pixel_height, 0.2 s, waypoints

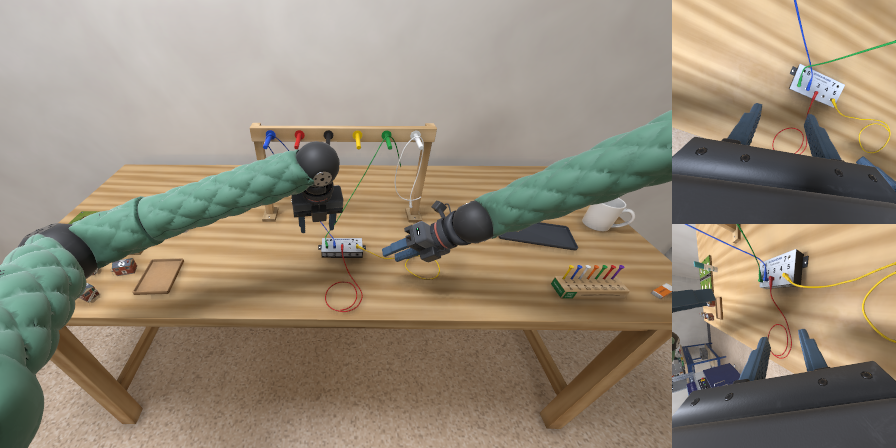R 142 537 555, -70 67 24, 71 64 29, 40. L -48 489 606, -5 96 27, 99 1 16, 60. Camera 644, 0 62 78, 100 0 0

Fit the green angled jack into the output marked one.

done
